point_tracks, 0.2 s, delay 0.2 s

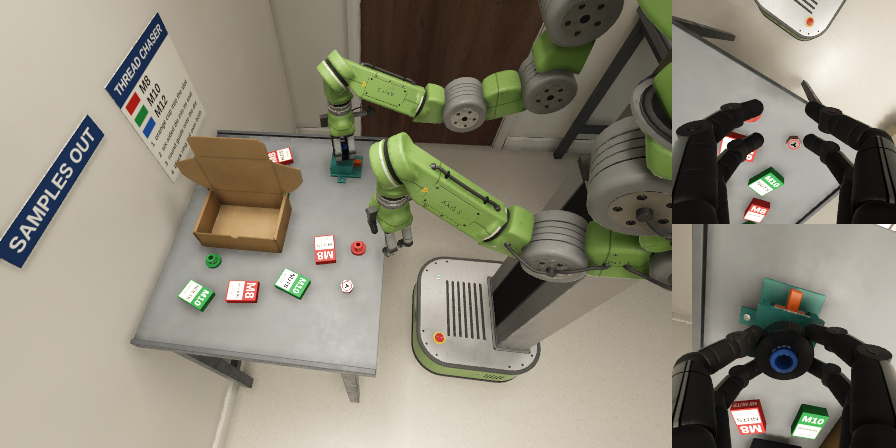R 19 -212 1043, 7 52 85, 17 83 -53, 37, tips 18 -26 146, 18 27 146, -18 27 146, -18 -27 146. L 116 27 818, 7 52 85, 39 77 -50, 38, tips 18 27 146, 18 -27 146, -18 -28 147, -18 28 147. Camera 1703, -7 -52 -85
0: (339.4, 116.5, 0.941)
1: (340.1, 141.7, 1.058)
2: (343.6, 156.2, 1.028)
3: (0.018, -0.026, 0.146)
4: (0.018, 0.027, 0.146)
5: (-0.018, 0.027, 0.146)
6: (-0.018, -0.027, 0.146)
10: (389.9, 205.0, 0.716)
11: (392.6, 245.5, 0.803)
12: (380.9, 225.1, 0.832)
13: (0.018, 0.027, 0.146)
14: (0.018, -0.027, 0.146)
15: (-0.018, -0.028, 0.147)
16: (-0.018, 0.028, 0.147)

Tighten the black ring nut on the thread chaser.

0: (339.0, 116.5, 0.941)
1: (346.2, 144.7, 1.050)
2: (336.6, 153.2, 1.036)
3: (0.018, -0.020, 0.144)
4: (0.018, 0.016, 0.144)
5: (-0.018, 0.016, 0.143)
6: (-0.018, -0.016, 0.143)
10: (389.6, 205.0, 0.716)
11: (392.4, 245.5, 0.804)
12: (380.6, 225.1, 0.833)
